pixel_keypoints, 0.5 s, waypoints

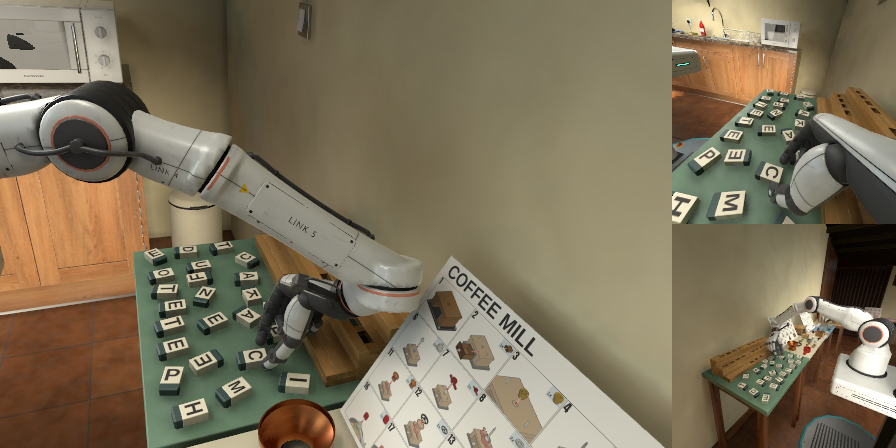R -119 213 863, -52 80 28, -31 -49 81, 21, tips 22 37 177, 22 96 178, 9 62 106, -14 57 94, -31 55 85. Base. Camera 620, 8 -89 -46

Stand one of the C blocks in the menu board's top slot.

R465607503433697507429676500t500505500i500494500m500500501r500500500l501500501 B500500500
